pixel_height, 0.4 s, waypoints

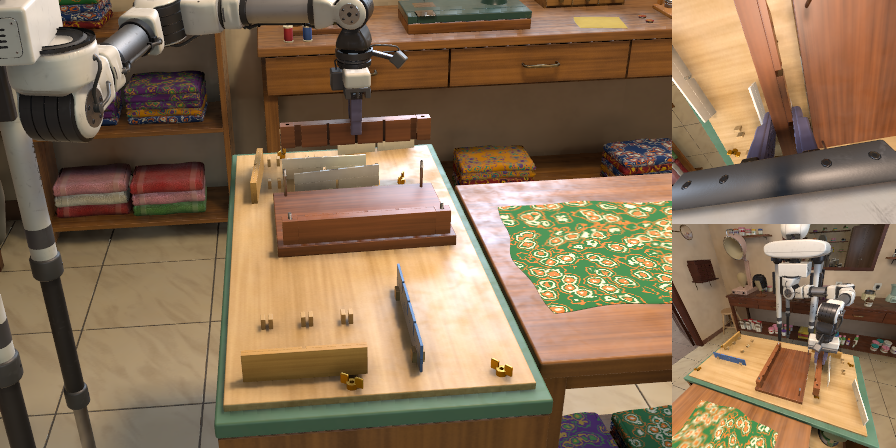R 22 600 1549, 0 100 1, 10 1 -100, 22. Base. Camera 743, -1 46 89, 100 2 0

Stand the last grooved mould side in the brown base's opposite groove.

R351143131500500500478 B500500500
